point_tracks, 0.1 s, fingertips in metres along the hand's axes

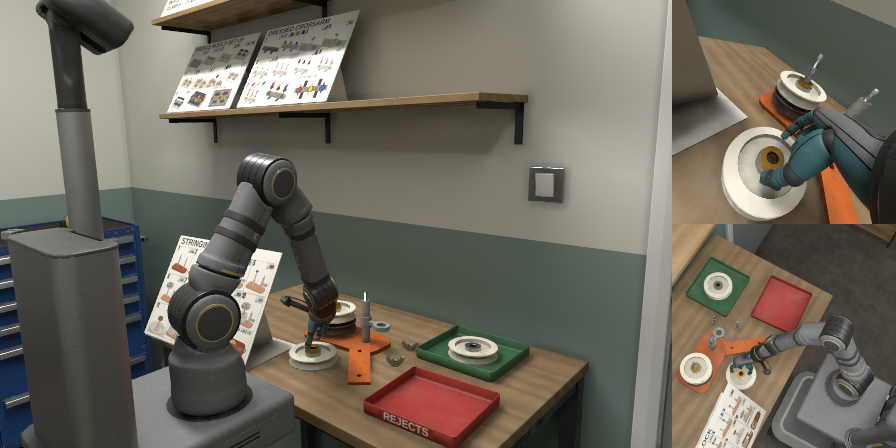R -55 292 1306, -28 90 33, 40 -20 89, 34, tips 11 6 104, 13 71 105, 5 36 62. Base. Camera 574, -2 -98 -18
0: (326.2, 299.0, 1.266)
1: (307.8, 344.6, 1.281)
2: (317.5, 335.9, 1.330)
3 thumb: (0.011, 0.006, 0.104)
4 index: (0.013, 0.071, 0.105)
5 middle: (0.005, 0.036, 0.062)
base: (0.000, 0.000, 0.000)

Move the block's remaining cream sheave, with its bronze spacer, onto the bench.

0: (327.9, 275.9, 1.272)
1: (309.7, 321.5, 1.287)
2: (319.0, 313.8, 1.335)
3 thumb: (0.012, 0.008, 0.105)
